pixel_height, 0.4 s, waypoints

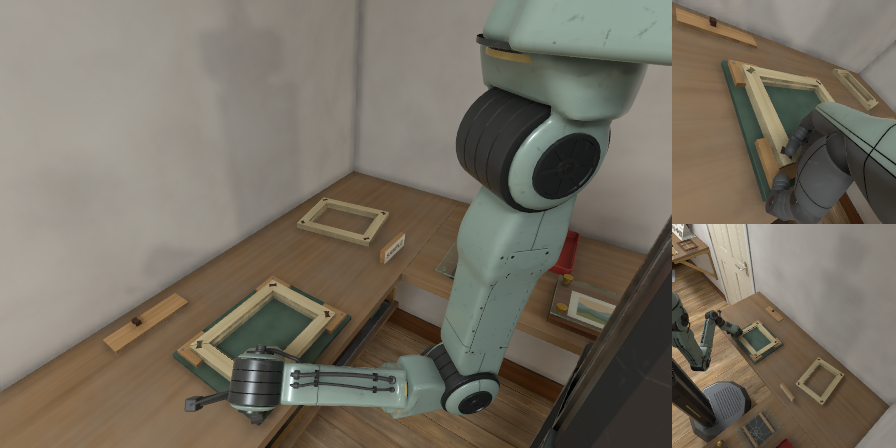R -151 691 423, -3 100 -2, -13 1 99, 16, tips 22 31 128, 23 80 129, 8 52 90, -13 48 80. Base. Camera 720, 0 54 84, 100 -1 0

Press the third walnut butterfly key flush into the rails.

R259404005500500500501t500500500i499502503m500500500r500500500 B500500500
